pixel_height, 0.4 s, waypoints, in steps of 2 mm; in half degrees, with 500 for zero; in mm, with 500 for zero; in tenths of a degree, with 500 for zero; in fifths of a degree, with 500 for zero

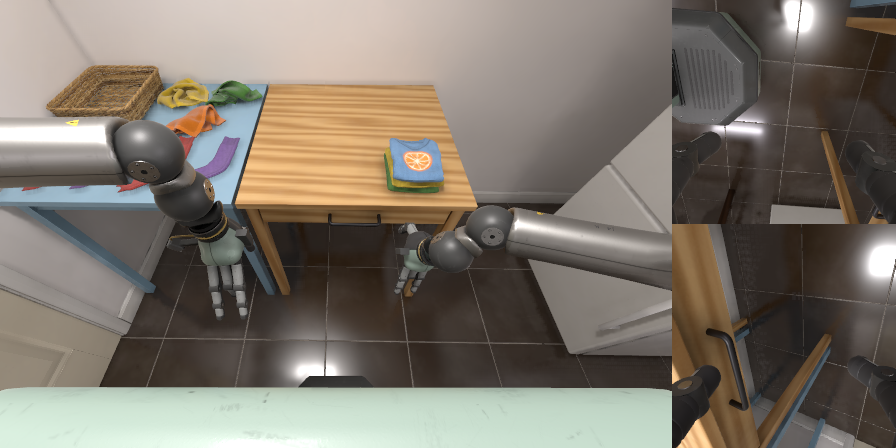R 179 639 364, -13 86 49, 0 50 -87, 91, tips 0 -55 144, 23 100 131, 0 53 147, -23 102 129. L -195 532 263, 10 99 -1, 0 1 100, 89, tips 0 54 145, 23 -103 129, 0 -53 147, -23 -102 130. Base. Head 0 54. Camera 1440, 0 82 58, 100 0 0

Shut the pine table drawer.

done
